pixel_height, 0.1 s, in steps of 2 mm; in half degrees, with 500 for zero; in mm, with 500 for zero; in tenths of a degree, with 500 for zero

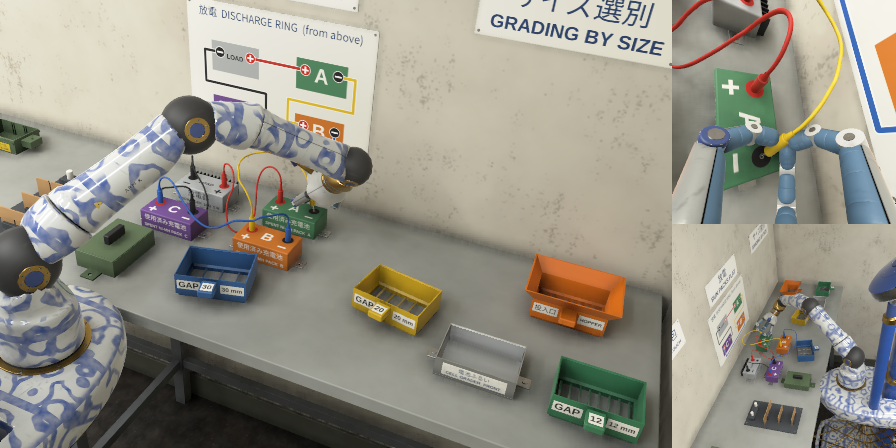R -8 772 1312, -31 67 67, 81 -18 55, 8, tips 0 -15 132, 9 8 131, -5 7 131. Base. Camera 1690, 3 54 84, 100 -6 0

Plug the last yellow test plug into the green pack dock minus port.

R310195460500500500493t500510494i492491492m507492492 B500500500
